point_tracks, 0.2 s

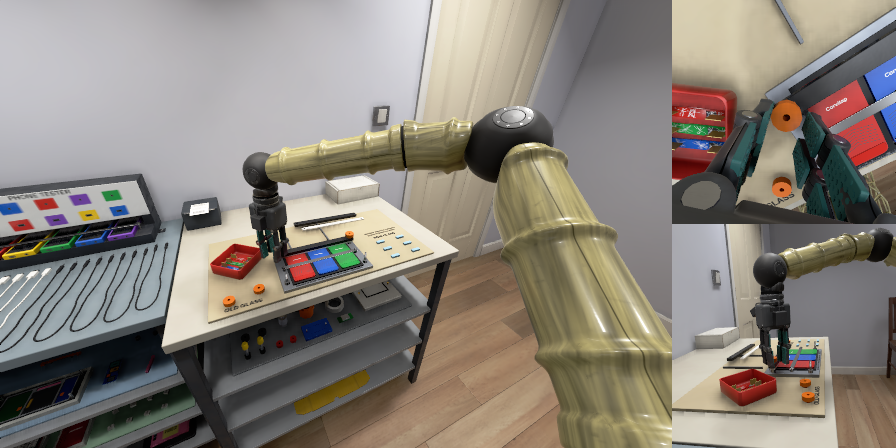R -175 75 696, 0 87 50, 89 23 -39, 33. Camera 475, 0 -87 -50
0: (267.4, 211.9, 0.636)
1: (265.7, 247.2, 0.706)
2: (280.5, 252.3, 0.686)

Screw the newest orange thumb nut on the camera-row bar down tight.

0: (273.3, 208.7, 0.653)
1: (271.2, 243.6, 0.723)
2: (285.6, 248.3, 0.703)
